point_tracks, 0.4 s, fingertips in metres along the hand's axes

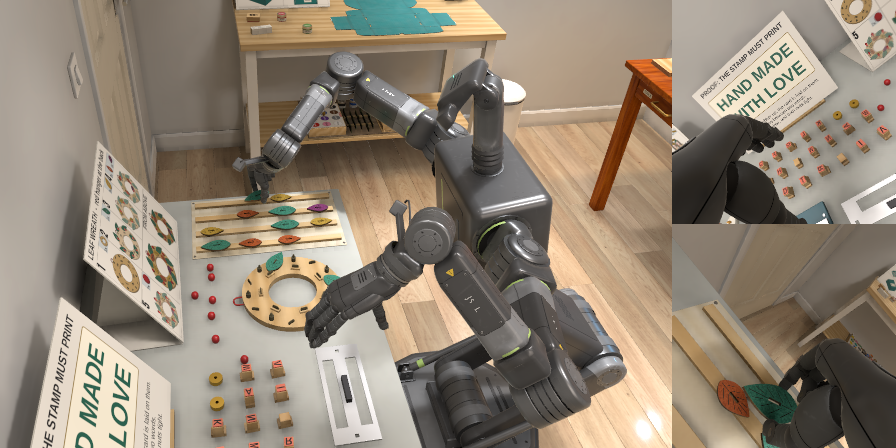R -201 -81 1724, -5 77 64, -50 -57 65, 21, tips 15 20 124, 15 69 126, 7 43 70, -10 41 61, -22 40 56. L 20 166 1065, -6 78 62, 98 -6 17, 96, tips 15 12 123, 21 -106 124, 4 -106 125, -13 -107 122, -28 -104 102. Base. Camera 1898, 3 -78 -62
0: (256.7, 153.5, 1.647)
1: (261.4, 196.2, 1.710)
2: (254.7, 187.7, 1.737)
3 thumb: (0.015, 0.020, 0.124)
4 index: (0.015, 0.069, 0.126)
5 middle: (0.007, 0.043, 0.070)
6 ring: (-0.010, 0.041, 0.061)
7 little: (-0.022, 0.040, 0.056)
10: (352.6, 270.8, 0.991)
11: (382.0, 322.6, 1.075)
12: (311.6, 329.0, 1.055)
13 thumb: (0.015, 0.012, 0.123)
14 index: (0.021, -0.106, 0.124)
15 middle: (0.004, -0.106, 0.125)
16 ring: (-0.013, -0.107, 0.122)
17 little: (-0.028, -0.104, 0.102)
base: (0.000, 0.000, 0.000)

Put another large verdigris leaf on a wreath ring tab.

0: (269.7, 164.9, 1.609)
1: (274.5, 205.5, 1.681)
2: (265.1, 202.8, 1.687)
3 thumb: (0.015, 0.025, 0.123)
4 index: (0.016, 0.064, 0.125)
10: (352.8, 271.0, 0.991)
11: (382.1, 322.7, 1.075)
12: (311.8, 329.1, 1.055)
